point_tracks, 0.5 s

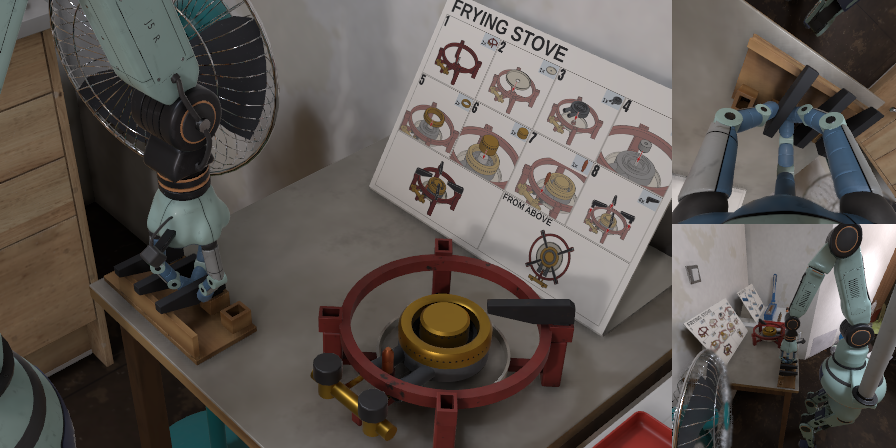R -171 75 1311, 1 79 61, -66 -46 60, 6, tips 0 -15 146, 5 7 144, -6 7 143. Base. Camera 909, -1 -79 -61
0: (186.3, 205.6, 1.238)
1: (201.5, 289.0, 1.304)
2: (189.1, 278.6, 1.319)
3: (0.000, -0.015, 0.146)
4: (0.005, 0.007, 0.144)
5: (-0.006, 0.007, 0.143)
base: (0.000, 0.000, 0.000)

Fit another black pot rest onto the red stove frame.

0: (194.5, 166.0, 1.189)
1: (208.4, 255.8, 1.254)
2: (196.9, 243.0, 1.272)
3: (0.000, 0.007, 0.133)
4: (-0.013, -0.008, 0.128)
5: (0.012, -0.007, 0.129)
